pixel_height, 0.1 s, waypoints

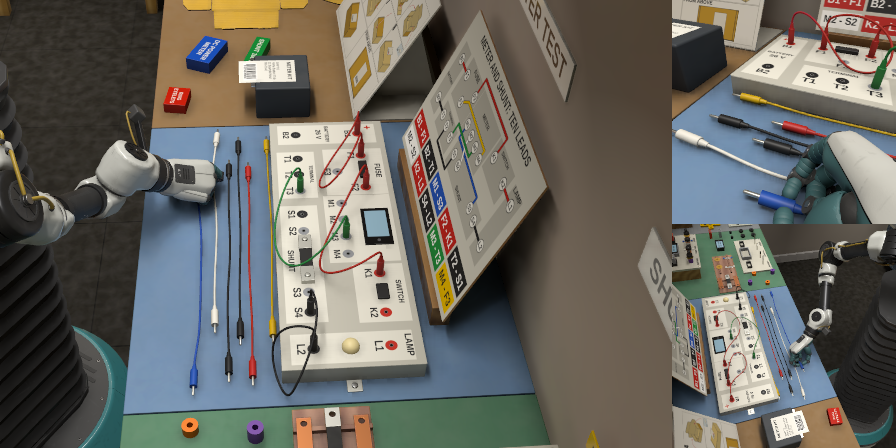R -224 1135 1276, -4 84 55, 99 -3 12, 0, tips 18 37 105, 18 59 106, 6 43 67, -10 40 60, -21 40 54. Base. Camera 1131, 2 69 72, 100 -3 0

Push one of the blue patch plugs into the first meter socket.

R196181002500500499500t500507497i501493498m500500497r500501497l500501498 B500500500
